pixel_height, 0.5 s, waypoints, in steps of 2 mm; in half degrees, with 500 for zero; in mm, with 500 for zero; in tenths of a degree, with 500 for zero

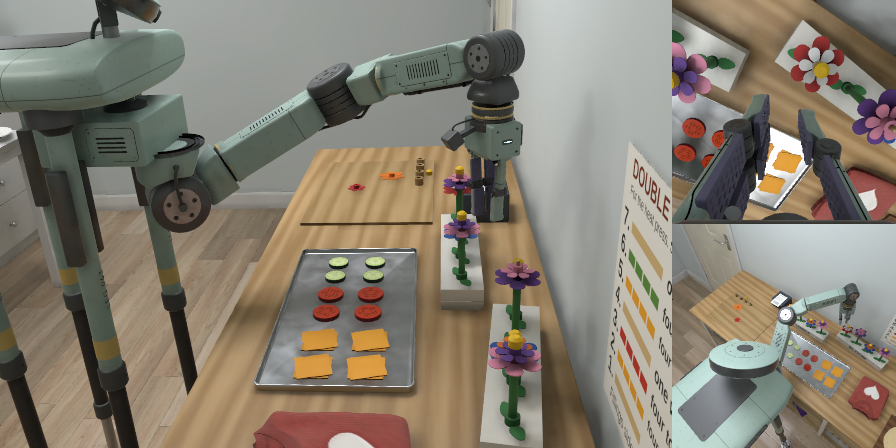R 223 437 1032, 0 100 0, 36 0 -93, 24. Base. Camera 1479, -3 40 92, 100 7 0

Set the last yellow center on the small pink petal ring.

R489205521 B504517536
